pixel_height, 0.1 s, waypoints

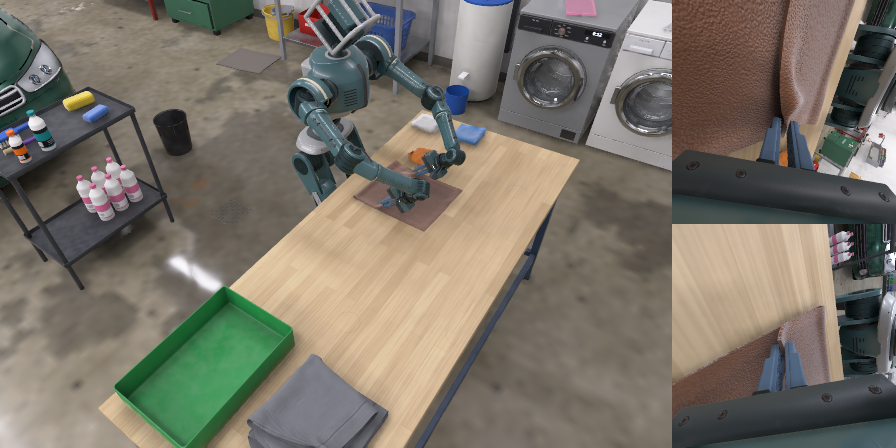R 136 1322 1478, -60 67 44, -52 -74 43, 6. L 291 1318 1670, -61 67 44, -51 -74 43, 10. Base. Camera 1350, -3 69 72, 100 4 0

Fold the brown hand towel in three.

R383201031499500501516 L417170035500500500512 B500500500
